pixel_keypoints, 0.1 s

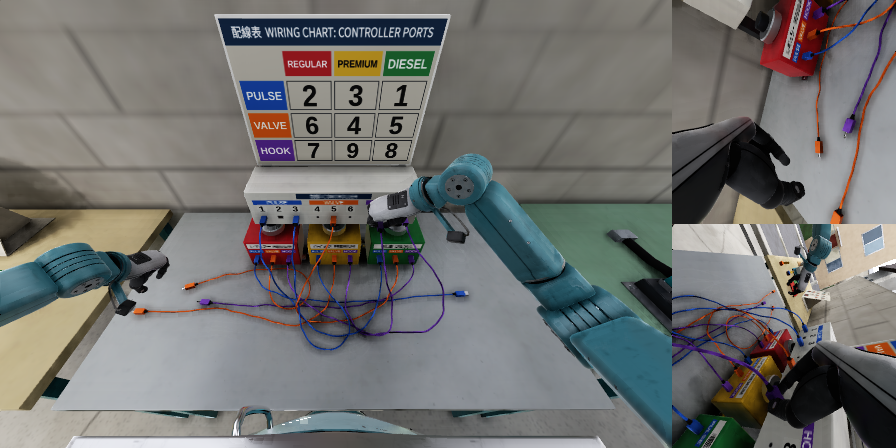R 109 1 547, 3 33 94, -100 -5 5, 2, tips 15 35 124, 16 59 125, 6 45 62. L -471 147 572, -44 63 63, -29 57 -77, 15, tips 16 -26 125, 16 -69 125, 6 -43 74. Base. Head 0 46. Camera 663, 0 -69 -72

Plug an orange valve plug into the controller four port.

R546471564540499553534499551t503524490i505476489m500500500 L301563543302604545311591532t500500500i500500500m500500500
